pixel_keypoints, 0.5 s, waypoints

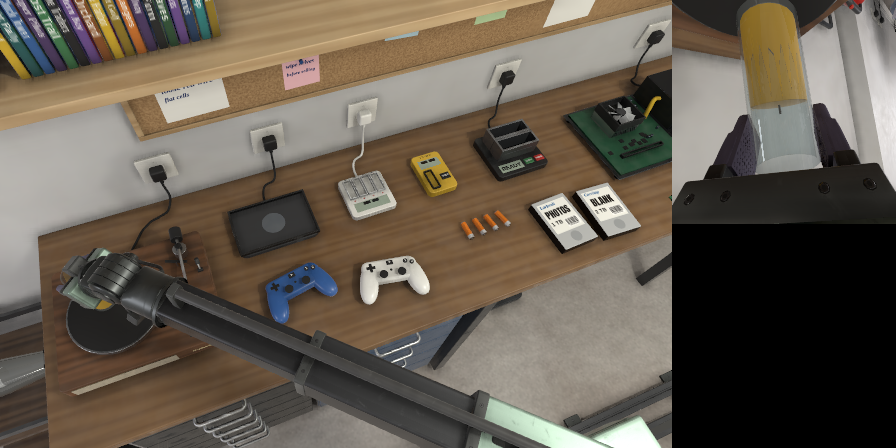R -483 101 865, -72 7 69, -39 78 -48, 55. Base. Camera 1018, 2 -52 -85

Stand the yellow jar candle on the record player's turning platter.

R279596550267573541246614549 B500500500
